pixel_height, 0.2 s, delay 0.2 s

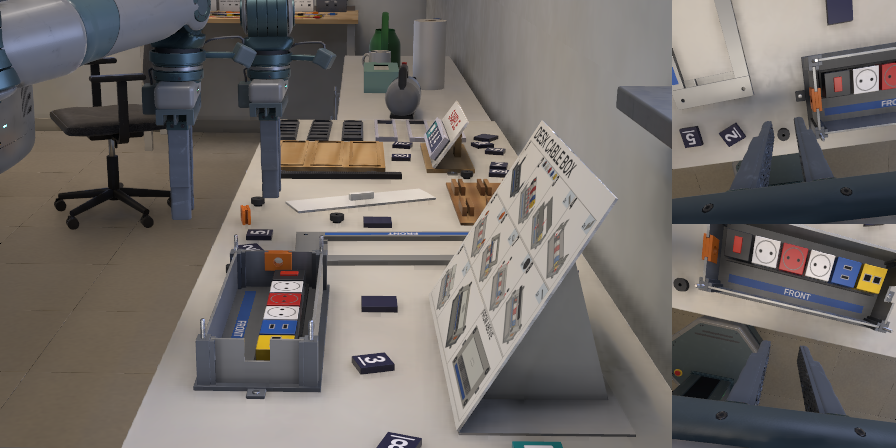R -198 361 1314, 0 100 0, 6 0 -100, 36. L -95 389 1526, 1 100 0, -2 0 -100, 27. Base. Camera 533, 0 28 96, 100 0 0

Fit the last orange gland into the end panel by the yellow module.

R202200143500440500500 L258156157500500501542 B500500500
